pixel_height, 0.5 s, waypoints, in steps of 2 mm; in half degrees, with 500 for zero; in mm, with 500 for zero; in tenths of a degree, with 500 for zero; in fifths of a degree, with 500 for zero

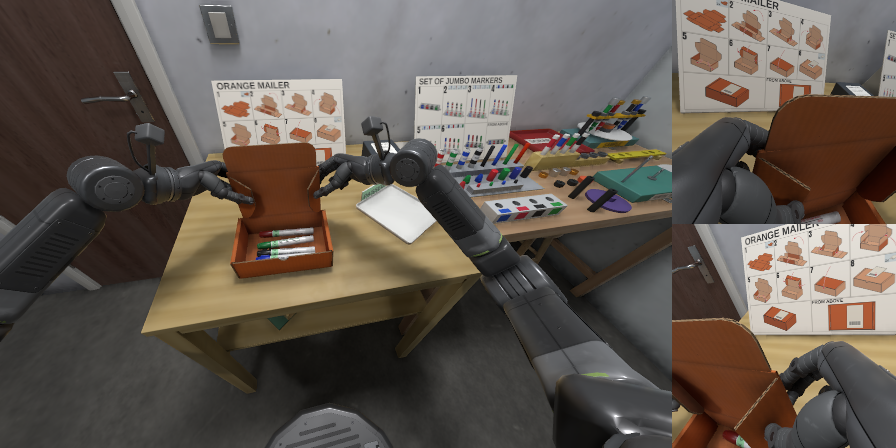R -34 316 427, -77 62 -18, -23 0 97, 22, tips 13 26 125, 24 64 126, 6 63 126, -10 40 66, -21 39 60. L -184 315 399, 78 62 10, 13 0 -99, 27, tips 14 -25 124, 24 -68 125, 6 -66 125, -10 -40 66, -22 -39 59. Base. Head -12 36. Camera 1267, 2 72 70, 100 -3 0

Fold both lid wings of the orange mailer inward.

R310185475501505500478t502512498i499494498m500495498r500500497l501501497 L254189476501494500473t505459484i496526492m499523489r500500494l501499497 B500500500 E500500
